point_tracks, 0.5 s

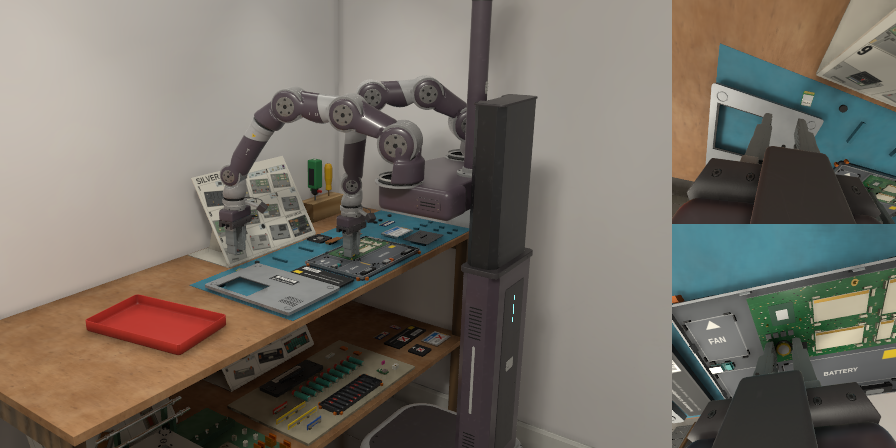R 50 87 2272, 1 95 30, 62 -24 75, 25. L -294 70 2117, -1 95 30, 48 -26 84, 34. Base. Camera 785, 0 -95 -30
0: (350.4, 214.3, 2.236)
1: (346.4, 252.5, 2.255)
2: (354.9, 248.7, 2.289)
10: (234.0, 207.6, 2.081)
11: (240.9, 244.1, 2.140)
12: (230.0, 249.3, 2.094)
base: (0.000, 0.000, 0.000)

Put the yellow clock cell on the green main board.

0: (350.5, 212.2, 2.234)
1: (346.6, 250.5, 2.253)
2: (355.1, 246.7, 2.286)
10: (234.0, 207.6, 2.081)
11: (240.8, 244.1, 2.140)
12: (230.0, 249.3, 2.094)
